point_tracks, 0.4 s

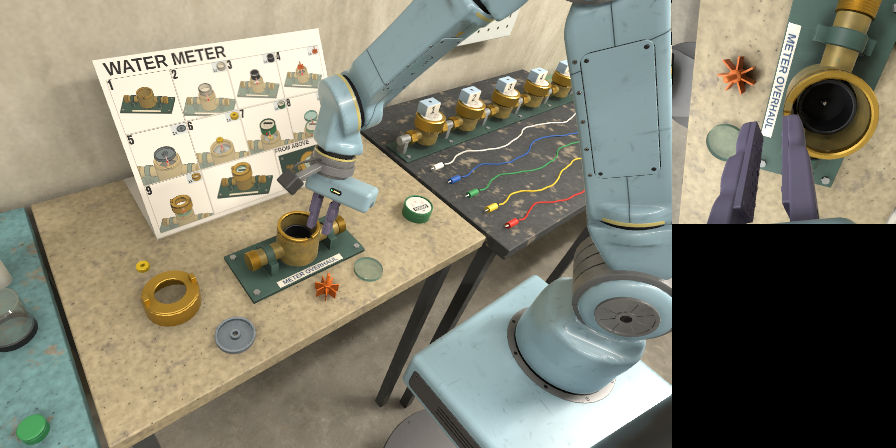R -32 -5 678, -27 86 43, -88 -40 25, 16. Camera 579, 11 -71 -69
0: (334.9, 150.2, 0.626)
1: (324.7, 224.6, 0.674)
2: (305.4, 215.8, 0.683)

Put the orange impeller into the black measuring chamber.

0: (367.9, 168.6, 0.647)
1: (343.2, 241.9, 0.670)
2: (325.6, 230.8, 0.683)
